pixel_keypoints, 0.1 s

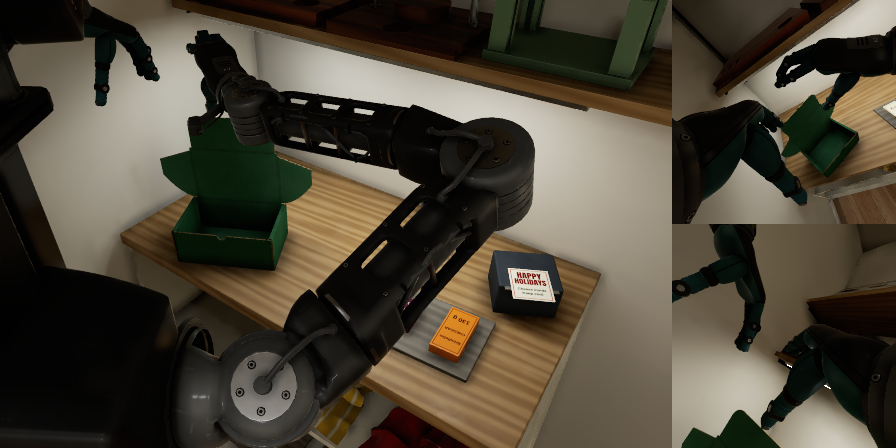R -233 -253 941, -39 2 92, -25 -97 -8, 96, tips 15 -12 123, 21 106 124, 4 106 125, -13 107 122. L -347 -231 896, 0 80 60, -45 54 -71, 96, tips 15 12 123, 21 -106 124, 4 -106 125, -13 -107 122. Base. Camera 778, 0 -80 -60

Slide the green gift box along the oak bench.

R392264545371347520378258551t500500500i500500500m500500500r500500500 L274182500 B500500500
